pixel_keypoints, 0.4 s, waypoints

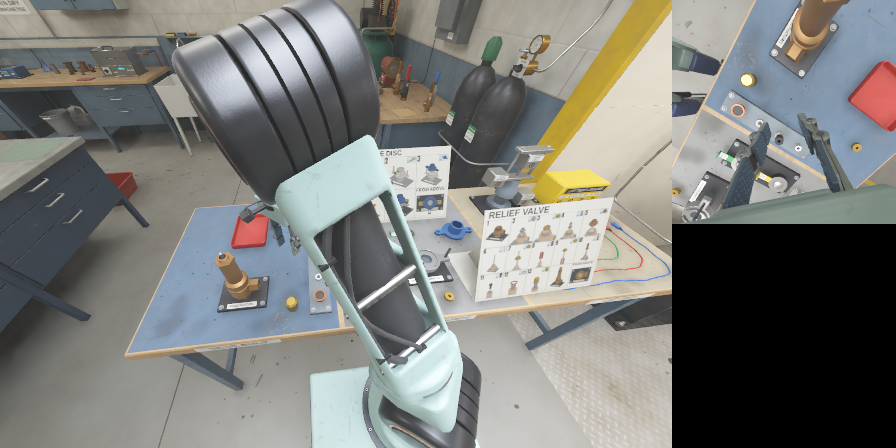R -144 59 671, 0 70 72, -83 -40 38, 49. Base. Camera 1576, 0 -70 -72

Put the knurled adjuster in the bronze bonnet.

R469492603483530613462532569 B500500500
